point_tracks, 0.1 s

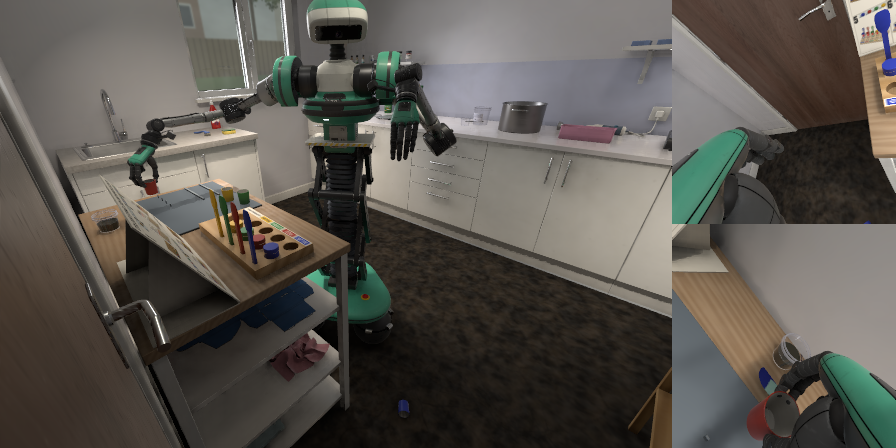R -736 -165 1180, 2 89 46, -42 43 -80, 38, tips 15 20 124, 23 73 126, 6 73 125, -10 41 57, -21 40 52. L 177 -215 880, 3 89 46, 23 -45 86, 96, tips 15 12 123, 21 -106 124, 4 -106 125, -13 -107 122, -28 -104 102. Base. Camera 1347, -3 -89 -46
0: (138.0, 150.5, 1.124)
1: (154.5, 178.7, 1.203)
2: (140.9, 183.4, 1.157)
3: (0.015, 0.020, 0.124)
4: (0.023, 0.073, 0.126)
5: (0.006, 0.073, 0.125)
6: (-0.010, 0.041, 0.057)
7: (-0.021, 0.040, 0.052)
10: (398.4, 105.9, 0.824)
11: (396.6, 145.0, 0.929)
12: (394.3, 154.8, 0.830)
13: (0.015, 0.012, 0.123)
14: (0.021, -0.106, 0.124)
15: (0.004, -0.106, 0.125)
16: (-0.013, -0.107, 0.122)
17: (-0.028, -0.104, 0.102)
base: (0.000, 0.000, 0.000)

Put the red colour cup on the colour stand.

0: (146.2, 146.6, 1.094)
1: (160.6, 176.3, 1.167)
2: (151.5, 179.9, 1.131)
3: (0.016, 0.033, 0.122)
4: (0.023, 0.065, 0.124)
5: (0.006, 0.067, 0.124)
6: (-0.011, 0.042, 0.056)
7: (-0.021, 0.041, 0.051)
10: (398.4, 106.0, 0.824)
11: (396.6, 145.1, 0.929)
12: (394.3, 154.8, 0.830)
